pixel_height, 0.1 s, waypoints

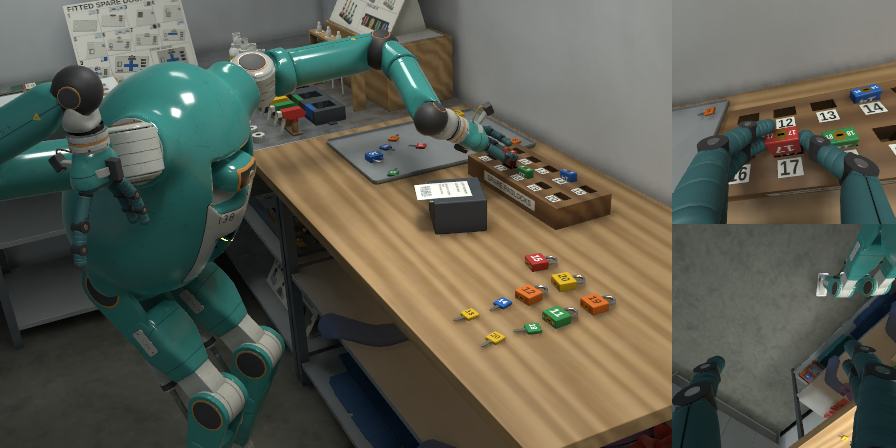R -396 564 1143, 0 100 0, 39 0 92, 126, tips 0 -75 146, 12 74 147, -12 74 147. L 336 729 1774, 77 52 37, 29 23 -93, 28, tips 0 24 145, 12 -17 146, -12 -25 147. Base. Camera 818, -3 45 89, 100 8 0

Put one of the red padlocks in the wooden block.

R110235254 L506149091500500500485t500494498i500500500m500510498 B500500500
